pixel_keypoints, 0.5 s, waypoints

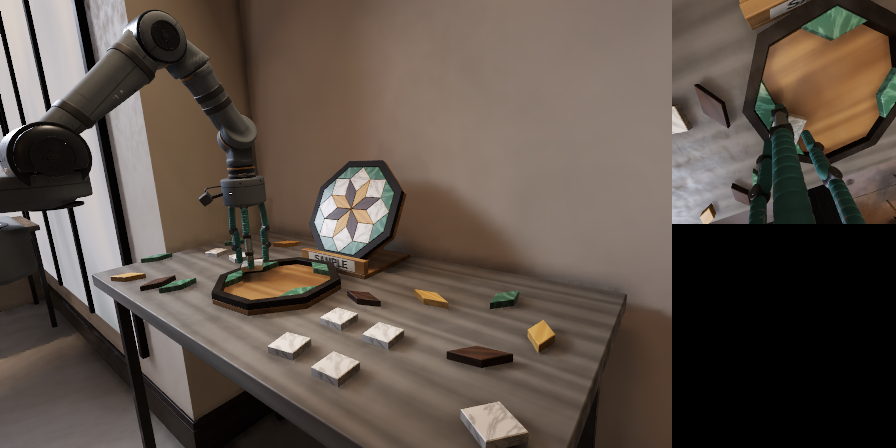R -206 85 917, 7 97 21, 93 2 -38, 58. Base. Camera 317, -6 -98 -21

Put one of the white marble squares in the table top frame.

R411481500405552498428554502
